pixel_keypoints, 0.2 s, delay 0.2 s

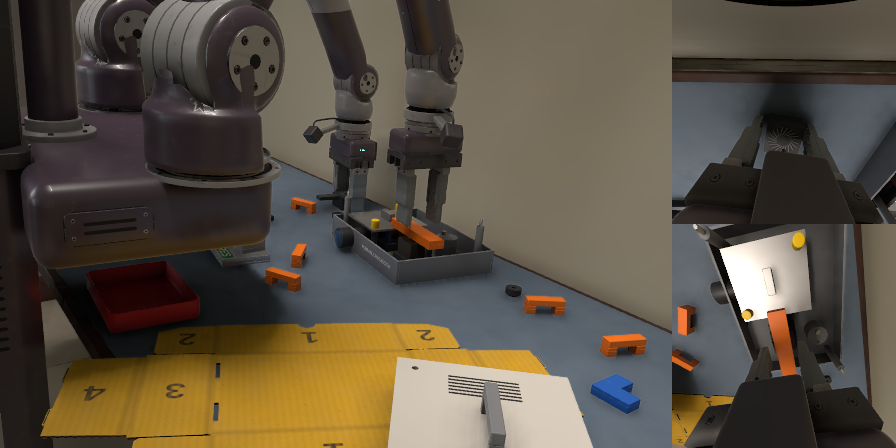R 121 -15 965, -5 95 31, 91 -8 40, 39. L 23 -44 1257, -6 95 31, 41 31 -86, 58. Base. Camera 360, 6 -95 -31

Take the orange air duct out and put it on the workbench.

R588380507563502507597497507 L515370500 B500500500
